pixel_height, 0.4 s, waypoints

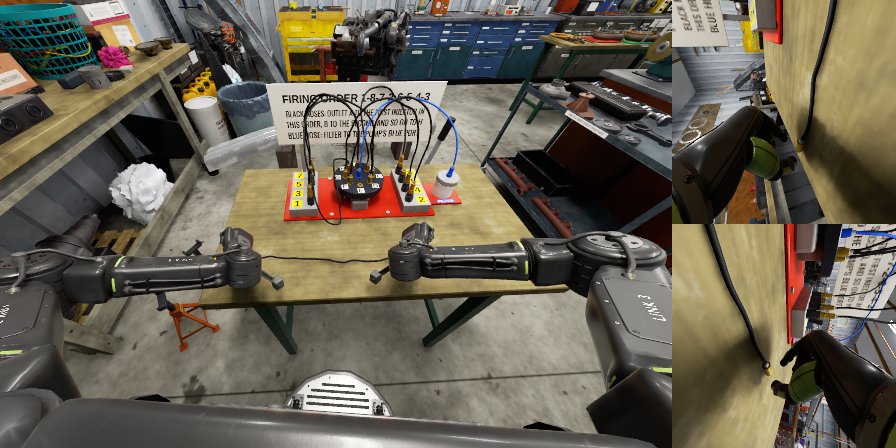R 264 537 370, 75 64 14, -16 -3 99, 15, tips 15 26 124, 15 67 125, 7 44 74, -10 41 66, -21 39 60. L -307 537 354, -75 64 13, -15 3 -99, 14, tips 15 -26 124, 15 -68 125, 7 -43 74, -10 -40 66, -21 -39 60. Base. Head 3 49. Camera 570, 0 76 65, 100 0 0

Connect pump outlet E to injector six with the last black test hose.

R424250013500499500501t501500500i500500500m500500500r500500500l500500500 L230255012500500500501t500500500i500500500m500500500r500500500l500500500 B500500500 E499500
